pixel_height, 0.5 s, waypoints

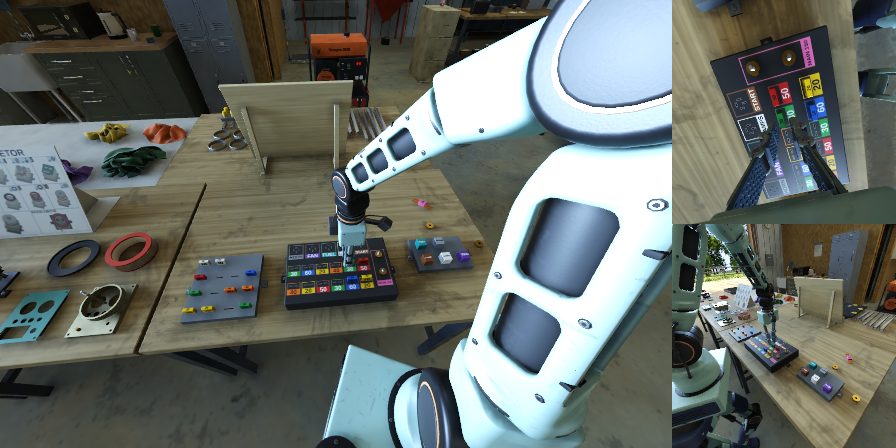R 33 559 342, 0 100 1, 9 1 -100, 22. Base. Camera 657, 0 77 64, 100 0 0

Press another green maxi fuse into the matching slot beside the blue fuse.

R277280100500500500500 B500500500
